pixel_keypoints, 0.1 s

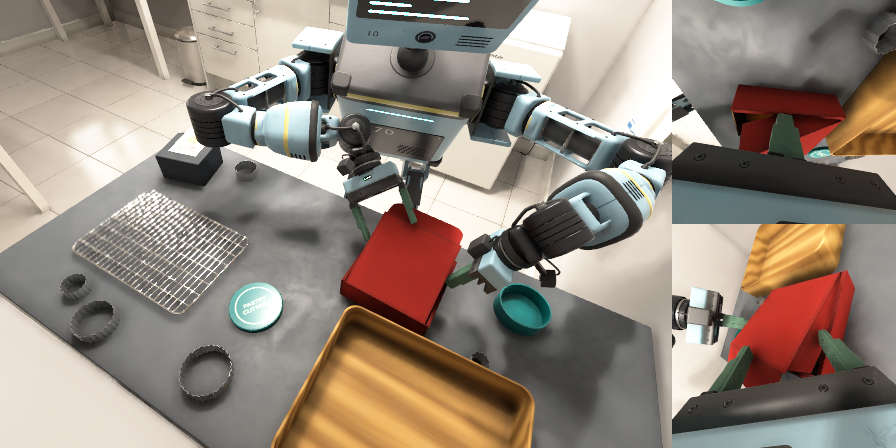R 109 5 702, 34 94 -9, -87 35 36, 92. L 227 109 658, -50 49 72, -51 50 -70, 0. Base. Camera 628, 6 -66 -75

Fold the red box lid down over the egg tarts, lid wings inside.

R526415498571482499524509495 L677543484621588486624578486 B500500500
